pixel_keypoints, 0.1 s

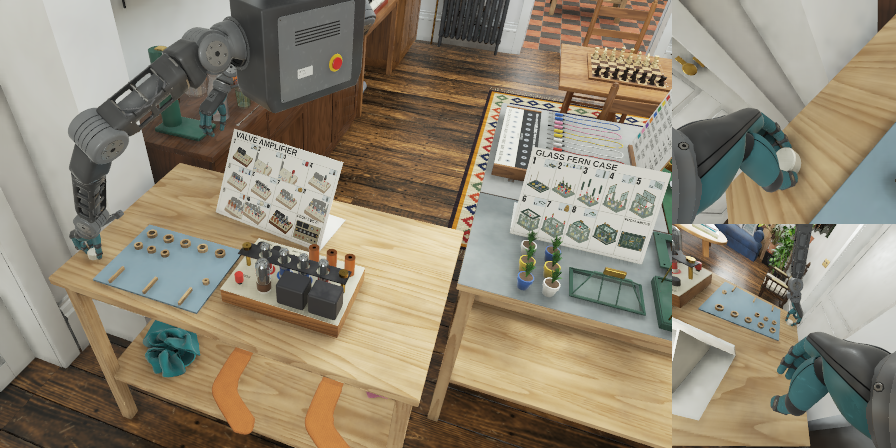R -423 -333 1777, -2 77 64, -63 49 -61, 34, tips 15 22 125, 24 72 126, 7 71 126, -10 40 66. L -767 89 1593, -2 78 63, 81 38 -45, 30, tips 15 -23 124, 24 -68 125, 6 -68 125, -10 -40 61. Base. Camera 1936, 3 -77 -63

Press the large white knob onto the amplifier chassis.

R376312500t500499500i500500500m500500500r500500500 L248496500263544502255538498t502478494i498512497m500512496r500500498 B500500500
